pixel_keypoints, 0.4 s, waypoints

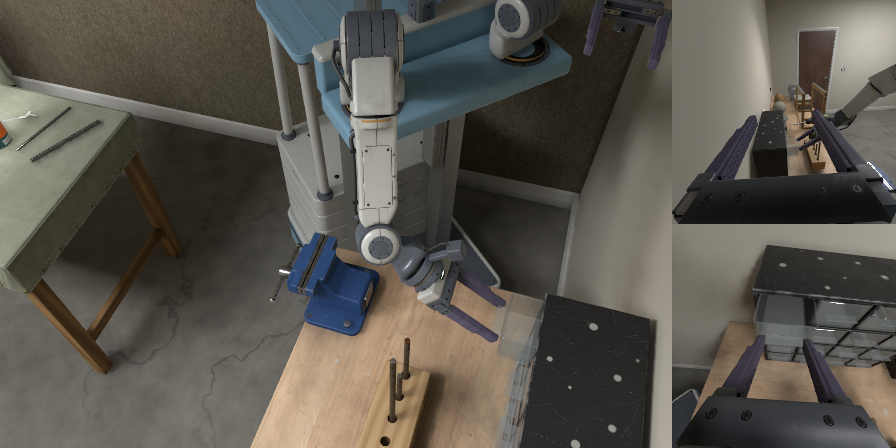R 261 156 1009, 80 54 24, -34 76 -56, 55. L 422 -253 900, -39 79 -48, -92 -30 25, 80. Camera 1176, -7 -61 -79

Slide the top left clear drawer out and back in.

R629595487688626485681676491 L794170500
